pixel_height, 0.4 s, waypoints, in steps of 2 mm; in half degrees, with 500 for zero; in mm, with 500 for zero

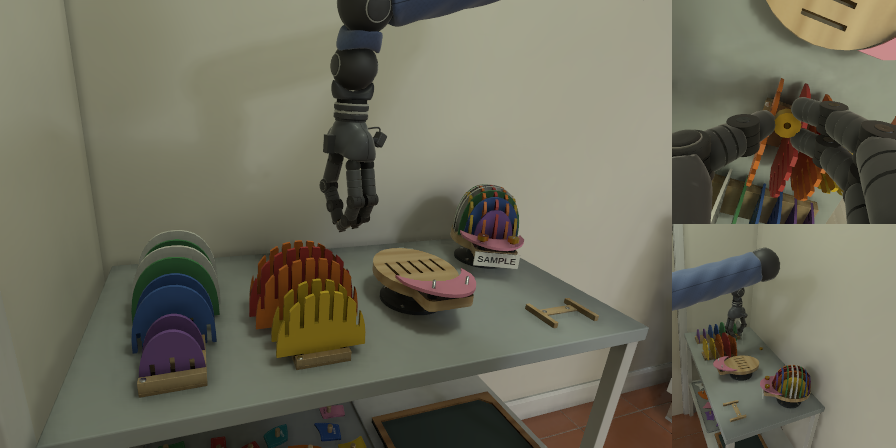R 26 230 727, -1 100 1, 56 2 -83, 13, tips 0 -19 176, 15 16 177, -15 17 178. Camera 1216, 2 32 95, 100 -5 0

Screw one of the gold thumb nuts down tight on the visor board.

R406236487498500498488t500509497i500496499m500492497
